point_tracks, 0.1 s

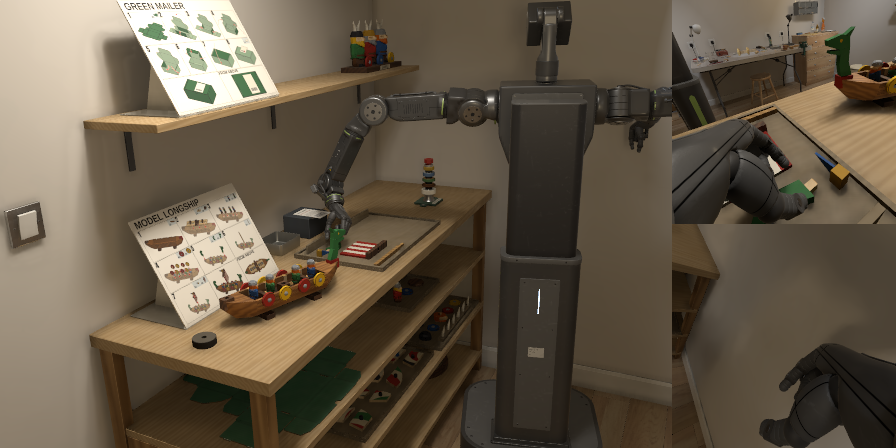R 1036 -264 2265, 5 95 30, -3 -30 95, 21, tips 13 16 105, 13 62 105, 5 37 62, -8 34 55, -18 33 50. L -10 42 2103, -33 93 -17, -76 -16 63, 19, tips 13 -18 105, 13 -61 105, 5 -37 62, -8 -33 55, -18 -33 50. Base. Camera 1574, -4 -95 -30
0: (638.0, 111.9, 2.228)
1: (637.5, 147.9, 2.245)
2: (631.9, 145.6, 2.284)
3: (0.013, 0.016, 0.105)
4: (0.013, 0.062, 0.105)
5: (0.005, 0.037, 0.062)
6: (-0.008, 0.034, 0.055)
7: (-0.018, 0.033, 0.050)
10: (344.1, 201.7, 2.122)
11: (327.3, 235.2, 2.115)
12: (336.5, 237.2, 2.091)
13: (0.013, -0.018, 0.105)
14: (0.013, -0.061, 0.105)
15: (0.005, -0.037, 0.062)
16: (-0.008, -0.033, 0.055)
17: (-0.018, -0.033, 0.050)
base: (0.000, 0.000, 0.000)

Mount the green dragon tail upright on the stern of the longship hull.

0: (637.9, 112.0, 2.228)
1: (637.4, 147.9, 2.245)
2: (631.9, 145.6, 2.284)
6: (-0.008, 0.034, 0.056)
10: (343.9, 203.7, 2.125)
11: (327.1, 237.1, 2.117)
12: (336.3, 239.2, 2.093)
16: (-0.008, -0.034, 0.055)
